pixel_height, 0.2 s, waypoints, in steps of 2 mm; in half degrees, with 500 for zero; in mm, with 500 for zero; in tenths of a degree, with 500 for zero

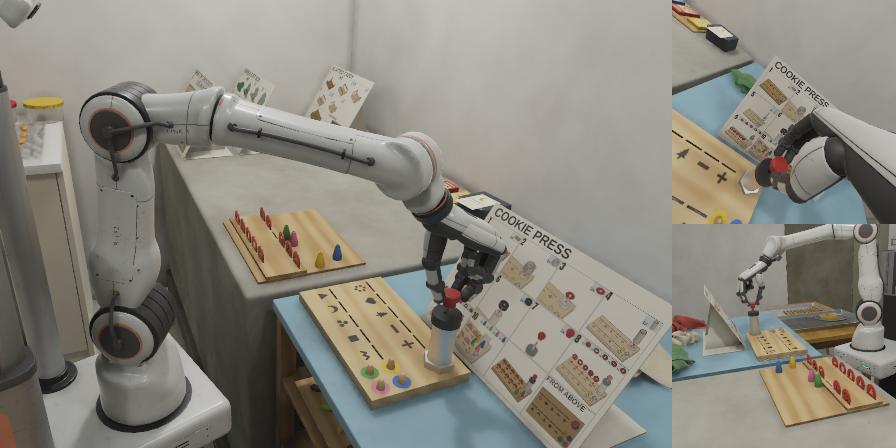R 235 511 808, 3 100 -1, 90 -2 43, 25, tips 21 42 176, 34 88 178, 9 88 178, -15 61 80, -31 60 72. Base. Camera 1520, 2 44 90, 100 -6 0

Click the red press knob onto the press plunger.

R451289504500500500502t500499500i500502500m500502500r500501500l501500500 B500500500
